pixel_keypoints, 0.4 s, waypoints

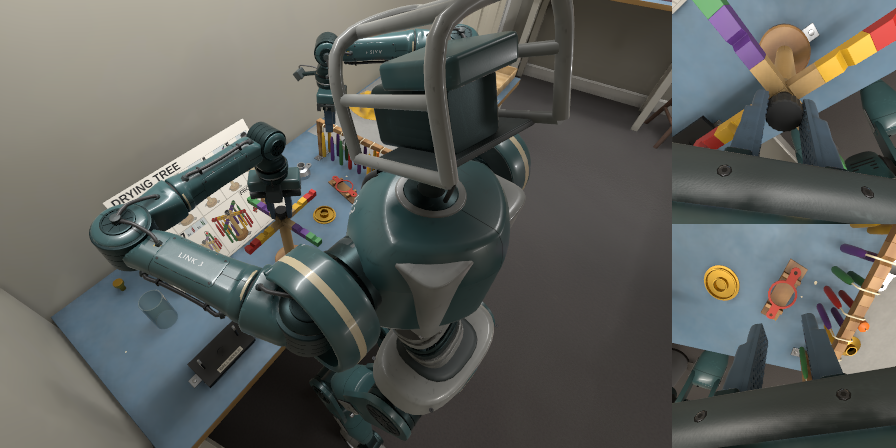R -16 -285 1030, 2 64 76, 16 -76 63, 32. L -132 -28 873, 3 65 76, 100 -7 2, 28. Base. Camera 851, -3 -65 -76

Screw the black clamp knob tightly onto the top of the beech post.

R492290500 L437426499449483496441479504 B500500500
